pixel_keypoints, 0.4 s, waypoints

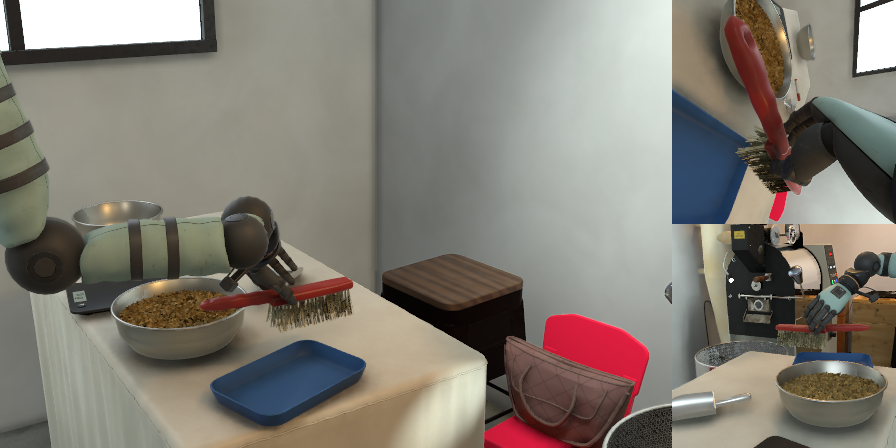R -89 119 1374, 53 66 54, -54 -23 81, 30, tips 15 24 124, 22 69 126, 5 69 126, -12 61 121, -32 64 109. Camera 667, -1 -95 -30

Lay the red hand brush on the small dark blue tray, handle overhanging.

R379591443431664449421652442t505534487i498478493m500488495r500500500l500500500
